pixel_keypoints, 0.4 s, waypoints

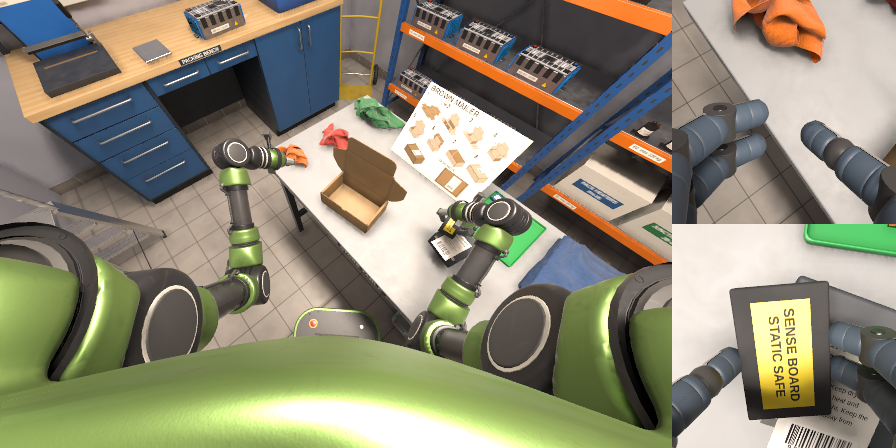R 400 1 769, 21 25 95, 78 54 -31, 50, tips 0 -33 145, 12 34 146, -12 34 146. L -194 -215 799, 3 -16 99, 100 -3 -3, 20, tips 0 19 146, 12 -18 147, -12 -18 147. Base. Camera 798, 0 -45 -89

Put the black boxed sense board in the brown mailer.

R580492479566501479580514487t500512498i500490498m500488498 L434403500t500500500i500500500m500500500 B500500500
